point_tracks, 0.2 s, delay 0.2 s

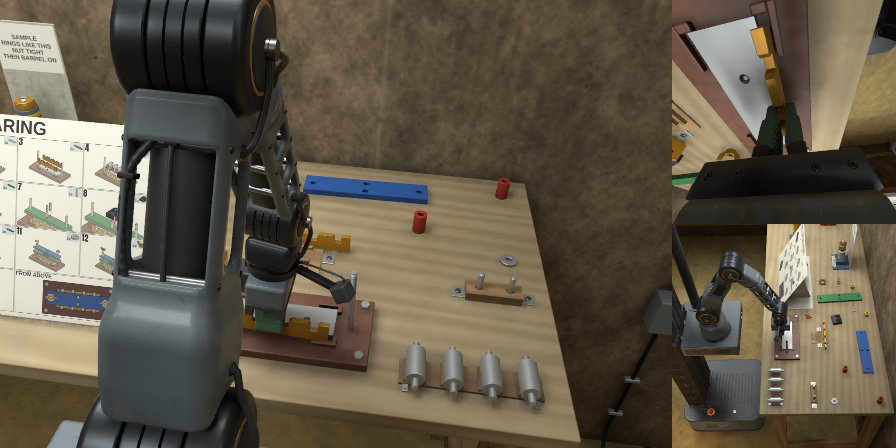R -94 136 851, -10 79 61, -14 59 -79, 8. Base. Camera 1522, 3 -80 -60
0: (272.6, 254.2, 0.778)
1: (271.8, 310.7, 0.862)
2: (267.4, 324.6, 0.840)
base: (0.000, 0.000, 0.000)

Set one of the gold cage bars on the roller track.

0: (275.5, 255.4, 0.778)
1: (275.4, 313.8, 0.859)
2: (272.3, 323.8, 0.843)
